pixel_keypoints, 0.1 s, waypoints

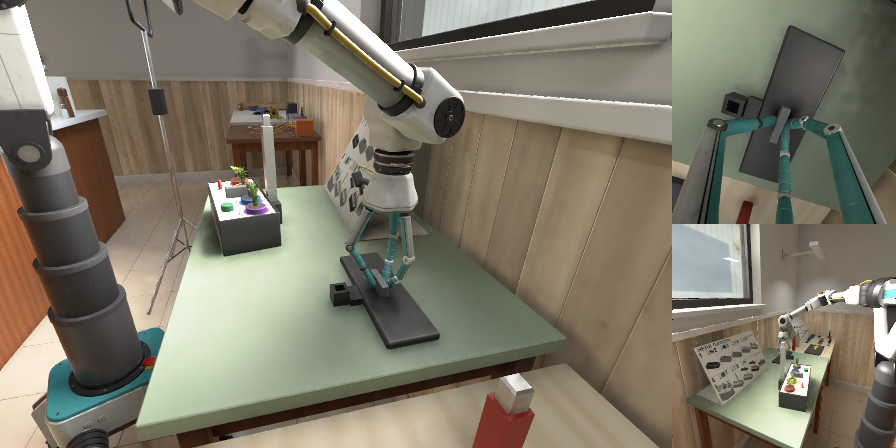R 84 103 585, -1 91 41, 99 -4 11, 5, tips 0 -19 198, 3 2 199, -3 3 199. Base. Camera 362, 1 -91 -41

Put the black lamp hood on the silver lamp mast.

R551459473522558471570555481t500538483i454474466m544473466 B500500500
